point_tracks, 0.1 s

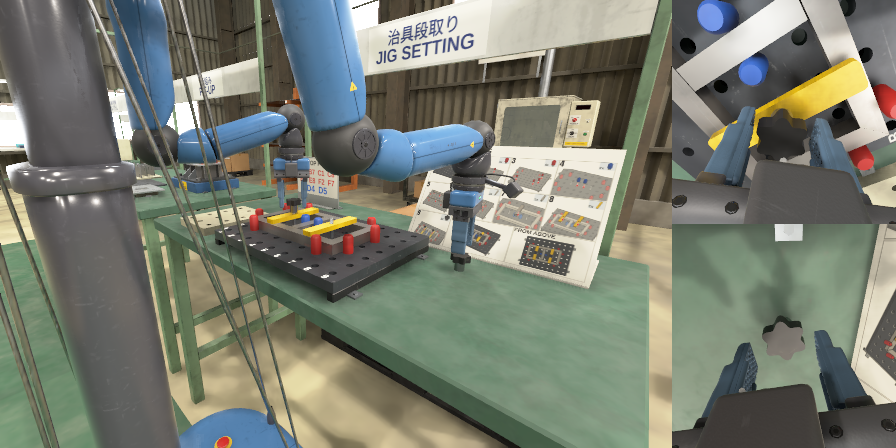R 280 44 701, 1 96 29, 56 -24 79, 54. L -121 -60 889, -1 96 28, -100 2 -8, 51. Base. Camera 306, 0 -96 -29
0: (466.9, 189.2, 0.667)
1: (456.7, 247.6, 0.672)
2: (464.9, 238.0, 0.730)
10: (290.8, 158.5, 0.855)
11: (279.3, 201.9, 0.886)
12: (304.7, 201.6, 0.892)
base: (0.000, 0.000, 0.000)

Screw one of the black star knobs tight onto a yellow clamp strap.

0: (467.0, 189.3, 0.667)
1: (456.7, 247.6, 0.672)
2: (464.9, 238.0, 0.730)
10: (290.6, 158.2, 0.856)
11: (280.1, 202.9, 0.871)
12: (303.5, 200.3, 0.906)
